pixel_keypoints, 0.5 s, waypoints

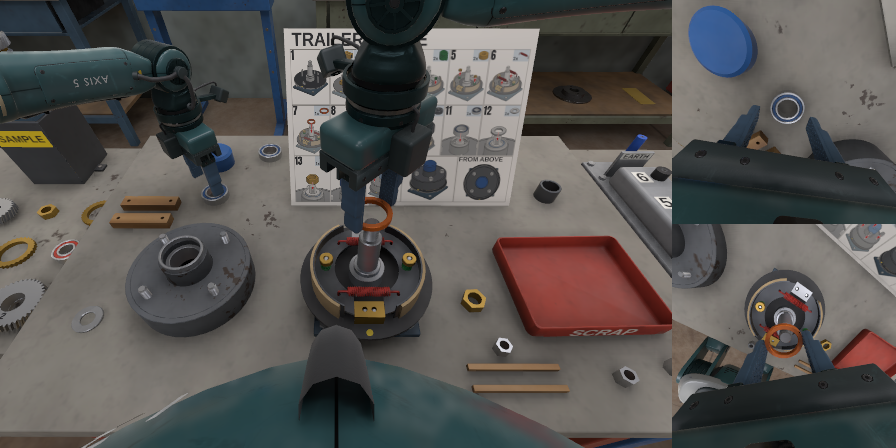R 41 -20 373, 0 67 74, 71 -53 47, 50. L -246 -85 620, 1 67 74, 71 52 -48, 66. Base. Camera 452, 0 -66 -75

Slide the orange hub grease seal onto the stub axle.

R548332504518498506554455500 L353359518 B500500500
